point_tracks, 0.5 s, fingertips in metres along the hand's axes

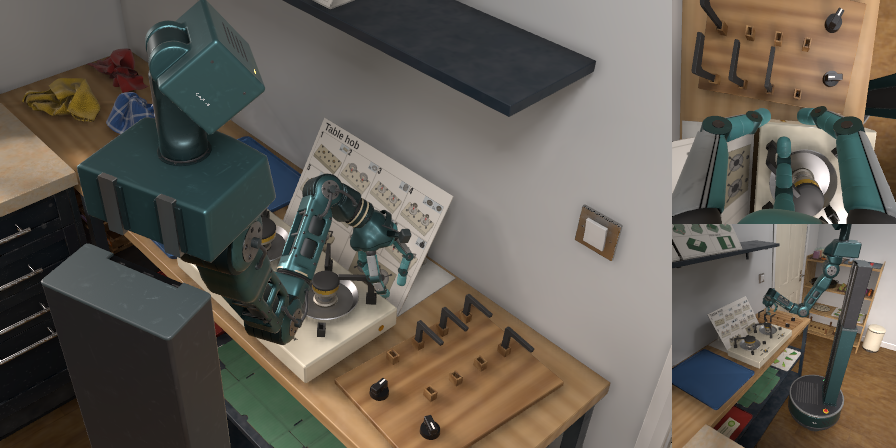R 105 122 1707, 28 90 35, -93 34 -12, 37, tips 0 -27 153, 23 13 153, -23 13 152. Base. Camera 1343, 0 -78 -63
0: (371.2, 230.3, 1.665)
1: (399.6, 278.0, 1.710)
2: (373.6, 287.7, 1.703)
3 thumb: (0.000, -0.027, 0.153)
4 index: (0.023, 0.013, 0.153)
5 middle: (-0.023, 0.013, 0.152)
base: (0.000, 0.000, 0.000)

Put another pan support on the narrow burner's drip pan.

0: (403.1, 253.9, 1.693)
1: (432.3, 303.6, 1.720)
2: (405.9, 311.6, 1.722)
4 index: (0.024, 0.014, 0.153)
5 middle: (-0.023, 0.013, 0.153)
